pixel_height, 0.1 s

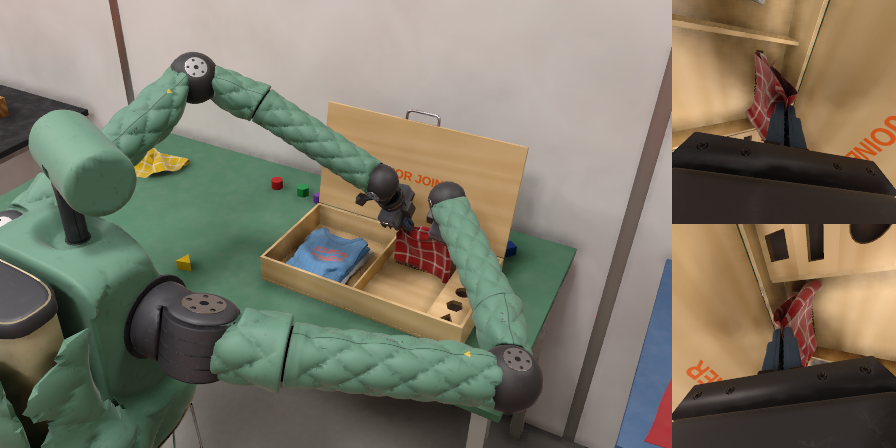R 277 1019 1446, 11 85 52, -43 51 -74, 3. L 189 1020 1497, 40 84 36, 43 -52 74, 3. Base. Camera 1172, 0 56 83, 100 0 0

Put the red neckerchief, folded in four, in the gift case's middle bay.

R440241148501500500502 L403230145500500500502 B500500500
